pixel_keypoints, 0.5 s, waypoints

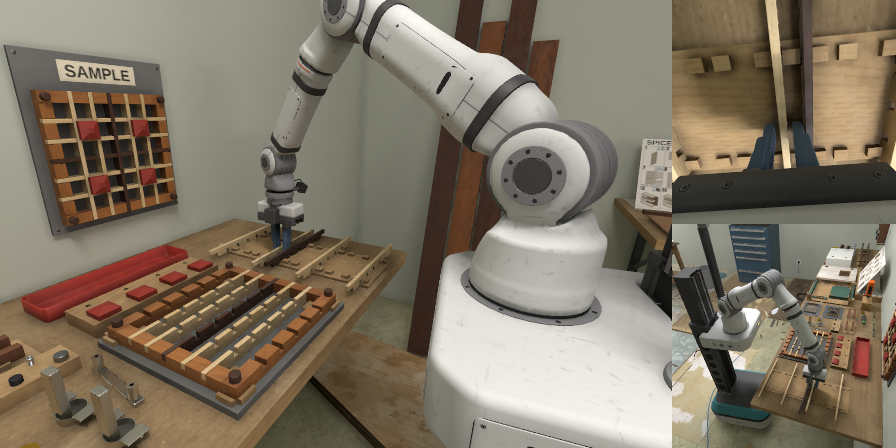R -141 61 909, -1 95 31, 89 16 -44, 19. Base. Camera 361, 1 -95 -31

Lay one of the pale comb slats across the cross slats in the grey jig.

R444467500442532495449534505 B500500500
